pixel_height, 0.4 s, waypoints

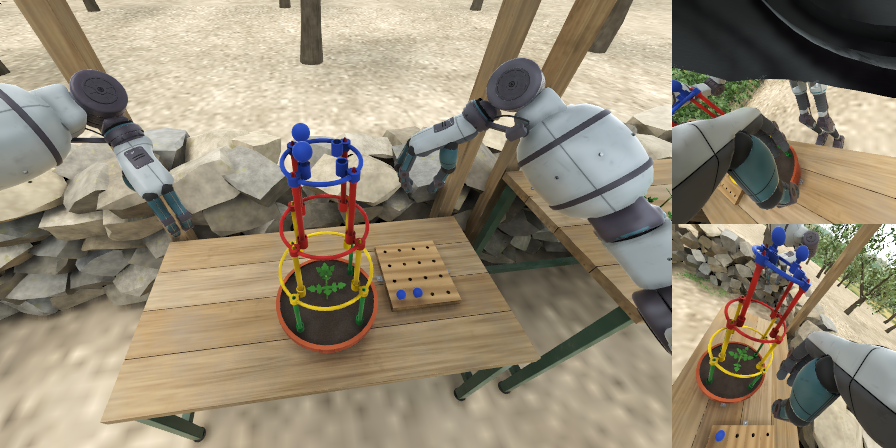R 201 399 518, -1 100 -1, -97 0 24, 33, tips 21 31 153, 34 84 154, 9 84 154. L -368 426 429, 1 100 -2, -77 2 64, 56, tips 22 -19 153, 33 -96 154, 9 -96 154. Head 3 46. Camera 908, 0 72 70, 100 0 0

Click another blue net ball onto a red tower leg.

R419228360500500500499t500500500i500499500m500500500 L169218482500500500501t500500500i500500500m500500500
